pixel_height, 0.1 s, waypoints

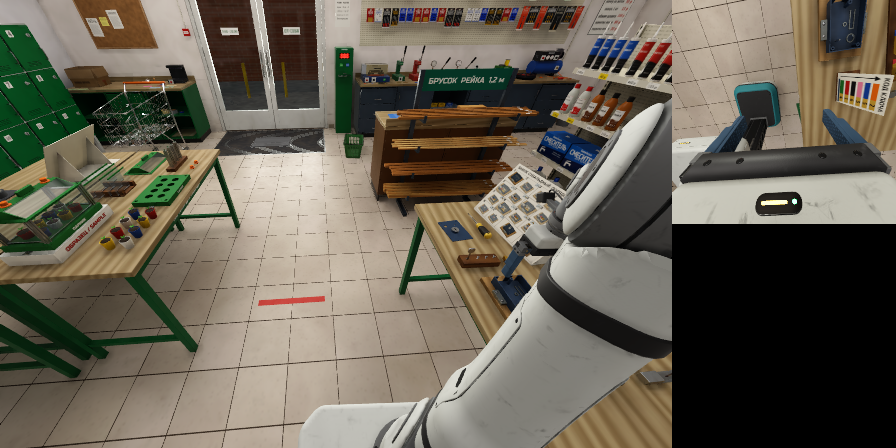R 453 447 366, 0 100 0, 100 0 2, 110. Base. Camera 824, 0 64 77, 100 0 0

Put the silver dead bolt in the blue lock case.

R533270381500499500500 B547500413
